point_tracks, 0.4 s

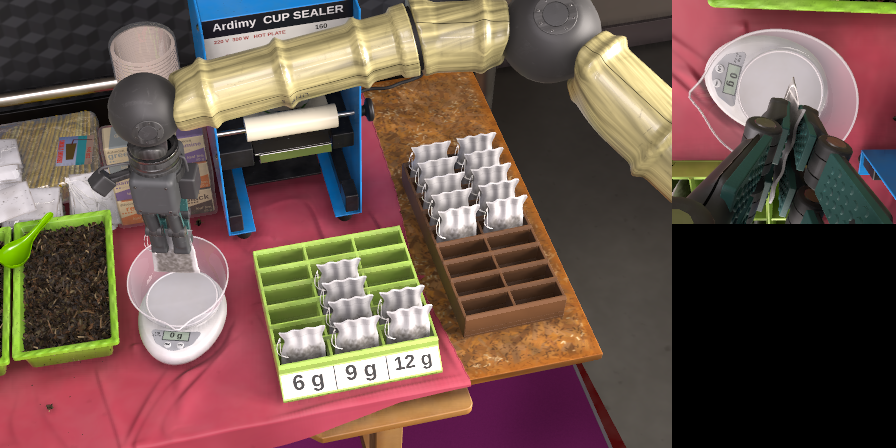R -219 18 1489, 2 66 75, 8 -75 66, 6. Base. Camera 1274, -2 -67 -74
0: (157.6, 174.0, 1.399)
1: (168.6, 244.2, 1.481)
2: (172.1, 229.5, 1.498)
base: (0.000, 0.000, 0.000)

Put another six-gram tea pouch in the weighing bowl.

0: (158.2, 176.6, 1.404)
1: (168.6, 246.5, 1.485)
2: (172.0, 231.6, 1.502)
base: (0.000, 0.000, 0.001)
